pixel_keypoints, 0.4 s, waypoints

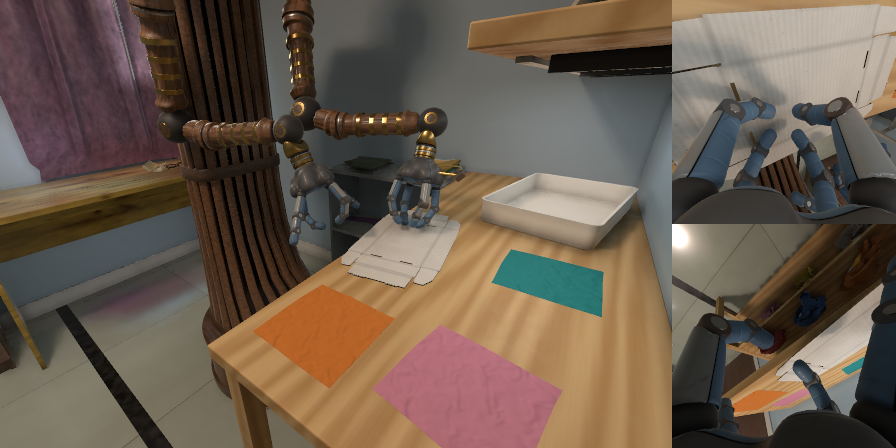R -12 6 856, 41 91 11, 72 -24 -65, 44, tips 0 -32 163, 146 0 158, 0 32 163, -146 0 158. L 210 -10 886, -22 97 5, 15 9 -98, 39, tips 0 30 179, 29 0 179, 0 -29 178, -30 0 179. Base. Camera 1178, -4 -92 -40

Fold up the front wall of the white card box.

R474442505483507506501496498t500500500i500500500m500500500r500500500 L579433506574495502565493511t500500500i503497502m501493502r500500500 B500500500
